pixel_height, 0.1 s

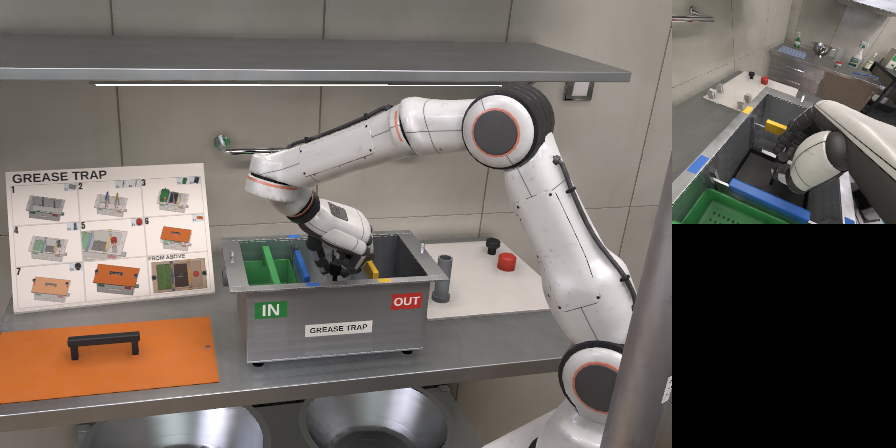R 29 599 1236, -5 93 36, 97 -4 22, 14, tips 23 48 176, 33 82 177, 9 84 177, -14 61 79, -31 60 72. Base. Camera 761, 2 38 92, 100 -5 0

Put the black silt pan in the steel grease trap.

R334265162500500500486t501510497i499495498m500494497r500500500l501499501 B500500500
